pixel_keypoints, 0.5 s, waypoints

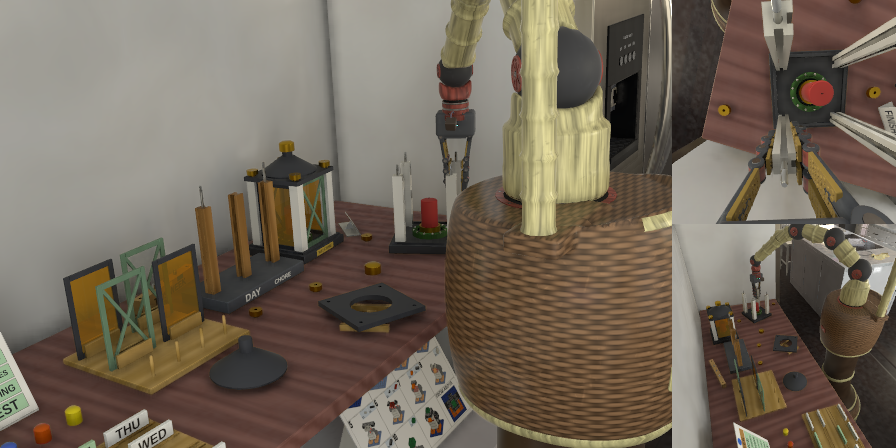R 297 -101 2052, 6 95 32, -97 -1 23, 22. Base. Camera 697, -7 -95 -31

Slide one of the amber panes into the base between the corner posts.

R618367500630438499607438501 B500500500
